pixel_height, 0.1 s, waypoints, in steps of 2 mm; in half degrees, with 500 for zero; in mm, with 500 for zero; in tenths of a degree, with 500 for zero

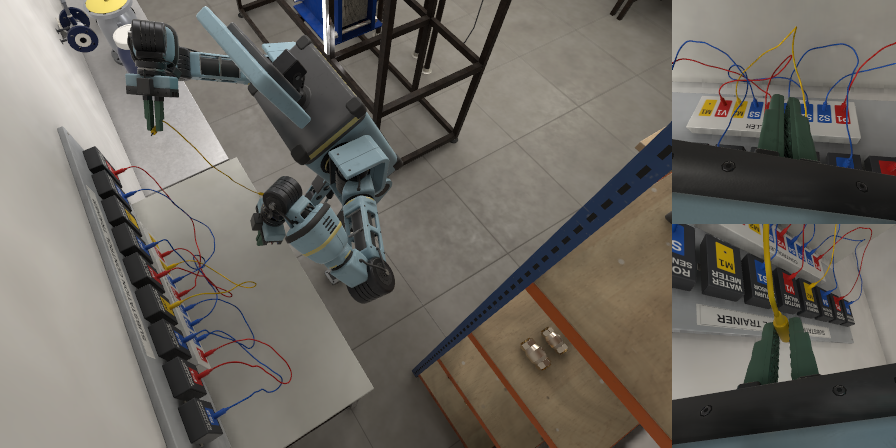R -464 780 700, -8 71 -70, 99 0 -11, 12. L -209 974 473, -39 92 -9, 26 1 -96, 3. Base. Camera 2128, -1 88 47, 100 1 0

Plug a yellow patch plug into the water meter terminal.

R149116690500500500489 L260239577500500499503 B500500500
